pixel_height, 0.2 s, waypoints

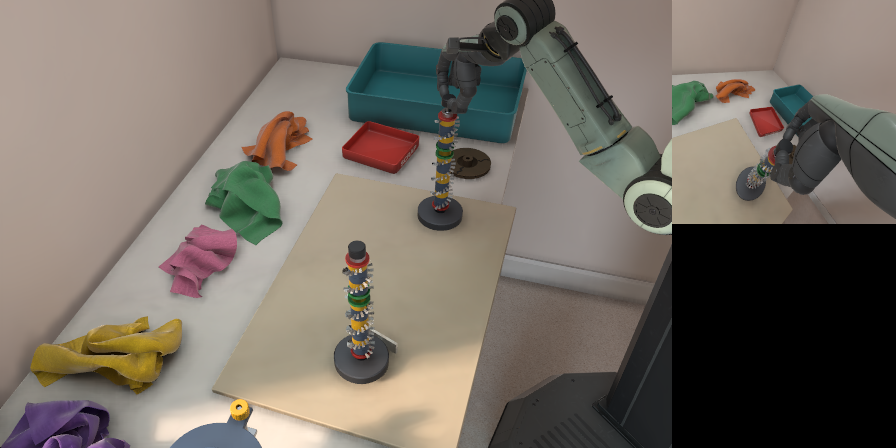R 177 668 1040, -18 98 -2, -19 -1 98, 9, tips 22 36 128, 24 75 131, 8 54 76, -13 51 67. Camera 960, -3 68 73, 100 5 0

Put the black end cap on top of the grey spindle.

R447105287500500500491t501511496i501490495m500500500r500500500
